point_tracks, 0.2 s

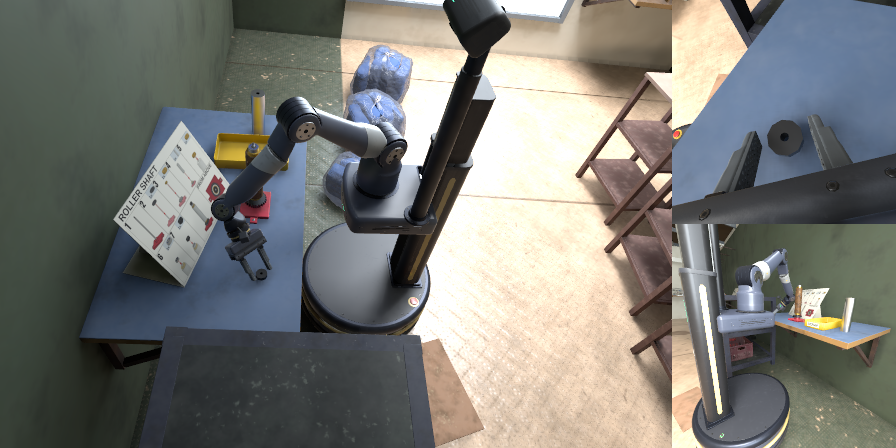R -230 144 1401, 41 87 28, -71 50 -50, 50. Base. Camera 1938, 11 -63 -77
0: (241.2, 236.5, 1.368)
1: (268.6, 264.1, 1.419)
2: (250.4, 276.8, 1.383)
base: (0.000, 0.000, 0.000)

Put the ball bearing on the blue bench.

0: (243.4, 227.5, 1.337)
1: (268.9, 258.1, 1.388)
2: (248.8, 269.2, 1.356)
